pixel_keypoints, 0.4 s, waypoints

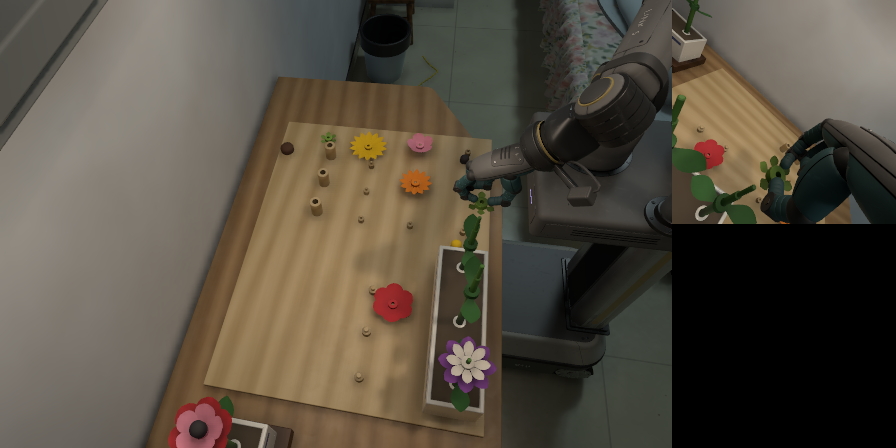R 214 -32 697, 5 56 83, -96 -20 19, 6, tips 15 25 91, 15 51 92, 5 37 53. Base. Camera 878, -7 -53 -85

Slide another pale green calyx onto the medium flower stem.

R662391512650475511637471509t500505498i501496498m500500501 B500500500
